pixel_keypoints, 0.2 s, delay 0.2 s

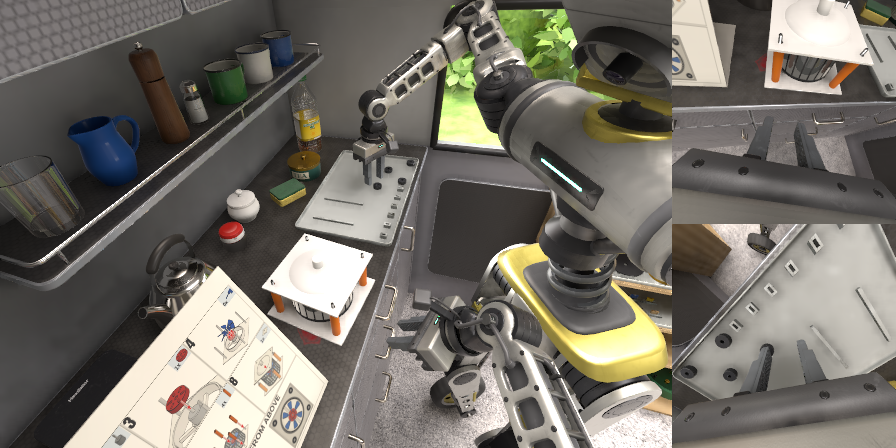R 108 -134 981, 8 75 66, -75 48 -45, 36. L 114 196 614, -52 29 80, 58 -57 58, 30. Base. Camera 1491, -8 -75 -66

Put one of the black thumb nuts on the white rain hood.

R540366537547417534534428536 L616658500 B500500500
